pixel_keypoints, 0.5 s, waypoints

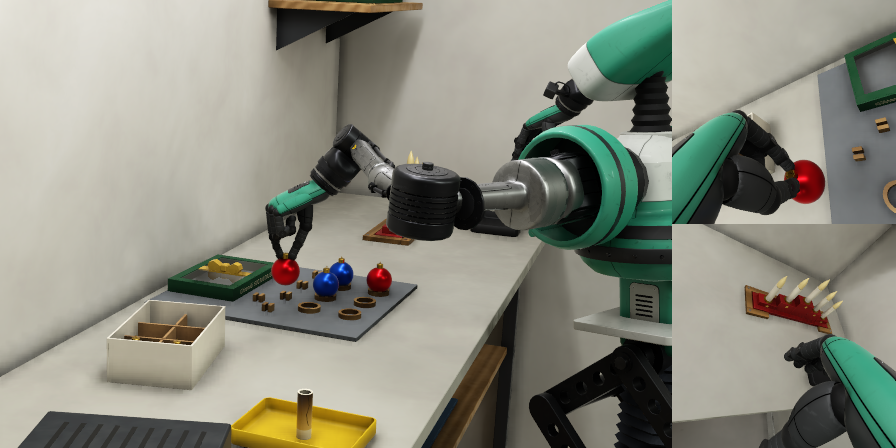R 433 -131 2242, -4 97 23, -65 -20 74, 96, tips 15 -12 123, 21 106 124, 4 106 125, -13 107 122, -28 104 102. L -87 47 1809, -9 97 23, 100 8 4, 0, tips 15 -36 125, 17 -57 126, 7 -45 63, -10 -43 57, -22 -42 52. Base. Camera 609, 4 -97 -23

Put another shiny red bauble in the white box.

Rt500500500 L396449454395555455387555453t503485495i501514495m500500500r500500500l500500499 B500500500
